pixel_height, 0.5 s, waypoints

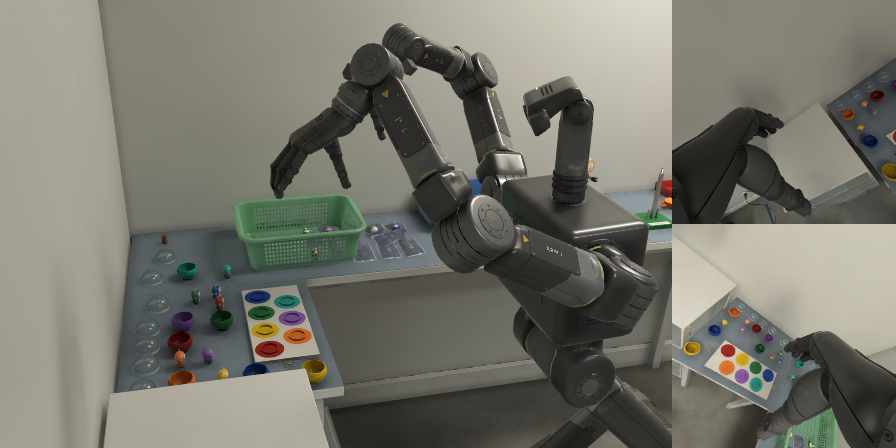R 46 469 1467, 0 100 0, -98 0 -21, 96, tips 15 -12 123, 21 106 124, 4 106 125, -13 107 122, -28 104 102. L -38 436 1097, 0 100 0, 98 0 21, 96, tips 15 12 123, 21 -106 124, 4 -106 125, -13 -107 122, -28 -104 102. Base. Camera 952, 0 42 91, 100 0 0

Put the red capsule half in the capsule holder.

R355136483500500500500 L310184516500500500500 B562383612
